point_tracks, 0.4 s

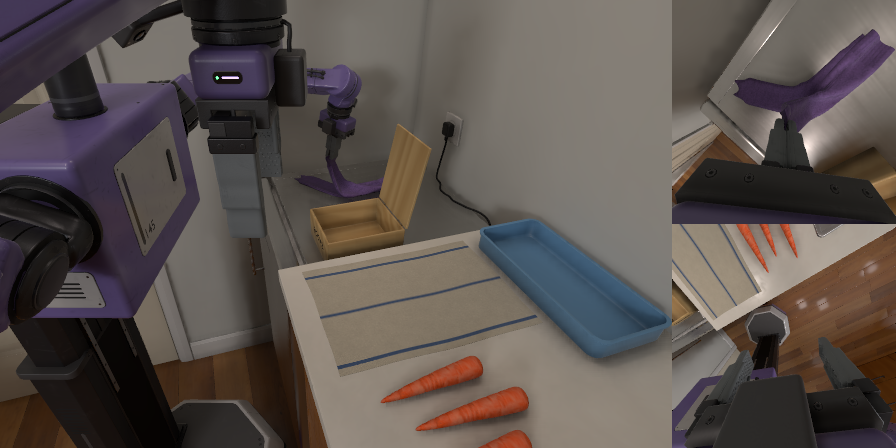R -69 -30 353, 0 83 56, 0 56 -83, 94. L -12 -207 1166, -15 75 64, 78 49 -39, 4. Base. Camera 1455, 0 -83 -56
0: (239.4, 41.9, 0.286)
1: (267.0, 161.3, 0.400)
2: (245.3, 224.8, 0.305)
10: (337.3, 114.2, 1.090)
11: (334.2, 154.0, 1.162)
12: (327.8, 150.6, 1.171)
base: (0.000, 0.000, 0.000)

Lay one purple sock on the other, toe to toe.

0: (239.6, 42.1, 0.286)
1: (267.2, 161.5, 0.400)
2: (245.5, 225.0, 0.305)
10: (329.5, 129.0, 1.135)
11: (321.6, 163.6, 1.215)
12: (315.6, 158.9, 1.222)
